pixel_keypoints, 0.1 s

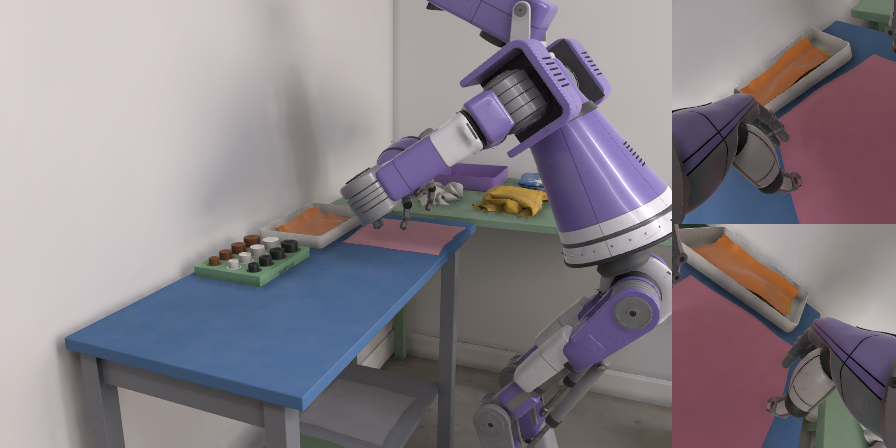R 220 -52 1722, 2 96 28, -90 -10 42, 29, tips 15 17 124, 15 77 126, 6 44 74, -10 40 66. L 136 -2 1557, 2 96 28, 90 10 -43, 44, tips 15 -17 124, 21 -77 125, 4 -76 125, -13 -77 122. Base. Camera 484, -2 -96 -27

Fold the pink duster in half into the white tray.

R581416502588481503574479501t500500500i499500500m500500500r500500500 L556438503569510502542506504t500500500i500500500m500500500r500500500
